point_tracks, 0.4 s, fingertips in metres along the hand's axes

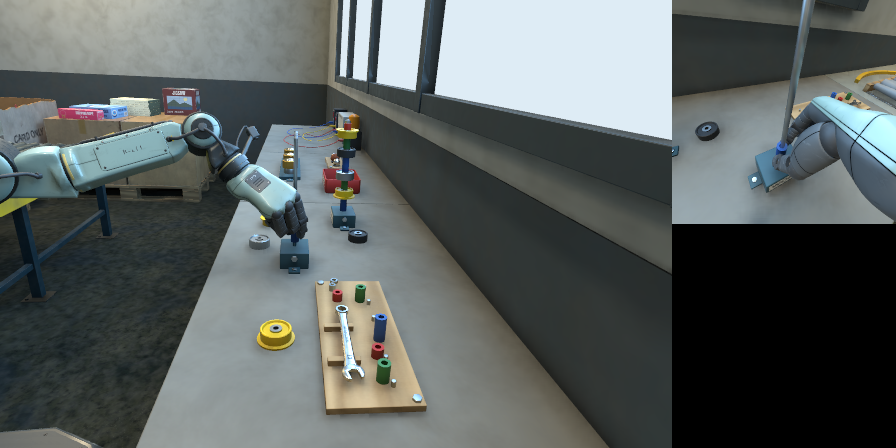R -89 13 872, 27 72 65, 76 26 -60, 3, tips 20 40 148, 21 72 150, 8 54 76, -14 51 67. Camera 394, 5 -94 -35
0: (271.8, 185.2, 0.794)
1: (288.8, 227.9, 0.878)
2: (296.4, 230.9, 0.865)
3 thumb: (0.020, 0.040, 0.148)
4 index: (0.021, 0.072, 0.150)
5 middle: (0.008, 0.054, 0.076)
6 ring: (-0.014, 0.051, 0.067)

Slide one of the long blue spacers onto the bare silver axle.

0: (271.1, 189.5, 0.797)
1: (288.8, 231.9, 0.880)
2: (295.4, 234.4, 0.868)
3 thumb: (0.021, 0.050, 0.146)
4 index: (0.023, 0.062, 0.147)
